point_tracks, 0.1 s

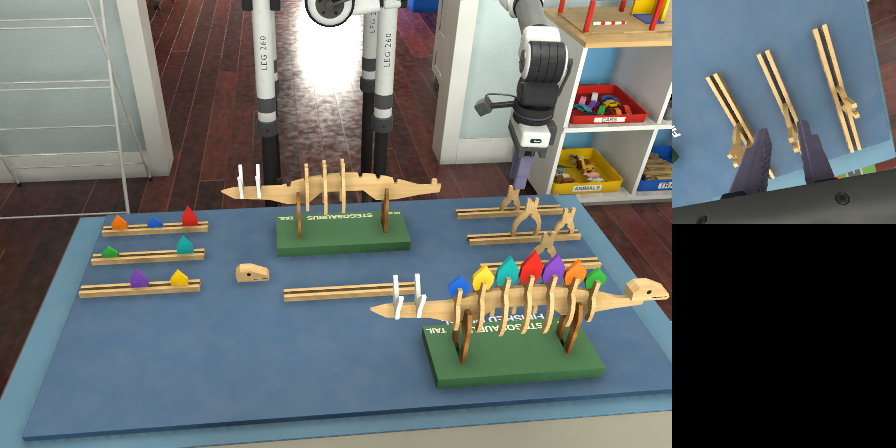R 341 -87 1109, -1 81 59, 7 -59 80, 26. Base. Camera 739, 1 -81 -59
0: (530.0, 118.0, 1.038)
1: (519.3, 183.0, 1.090)
2: (515.0, 169.9, 1.127)
base: (0.000, 0.000, 0.000)

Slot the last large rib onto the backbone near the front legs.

0: (545.9, 126.5, 1.047)
1: (536.1, 190.6, 1.099)
2: (528.1, 177.3, 1.136)
